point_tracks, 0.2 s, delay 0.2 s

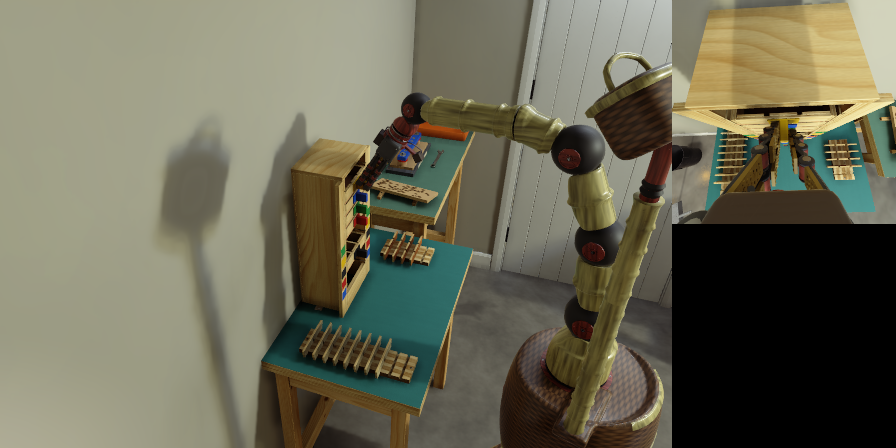R 88 -126 1642, -44 62 65, 37 -53 76, 14. Base. Camera 1268, -3 -82 -56
0: (385.8, 150.4, 1.564)
1: (363.4, 182.3, 1.629)
2: (367.3, 176.9, 1.655)
base: (0.000, 0.000, 0.000)

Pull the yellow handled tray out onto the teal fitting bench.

0: (392.9, 151.5, 1.558)
1: (370.9, 182.4, 1.628)
2: (373.2, 179.1, 1.643)
